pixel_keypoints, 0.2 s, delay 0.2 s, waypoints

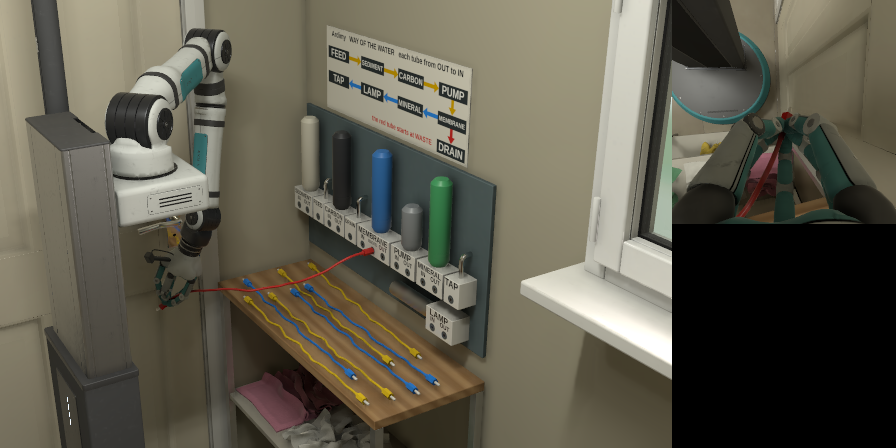R -433 193 2410, -41 84 36, 35 -22 91, 7, tips 0 -10 146, 9 -2 144, 6 9 146, -6 12 146, -11 -5 146. Base. Camera 1956, -1 -93 -38

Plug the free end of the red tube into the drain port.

R362537499346601494357597499t500525481i470509473m479471469r521469469l534513470 B500500500
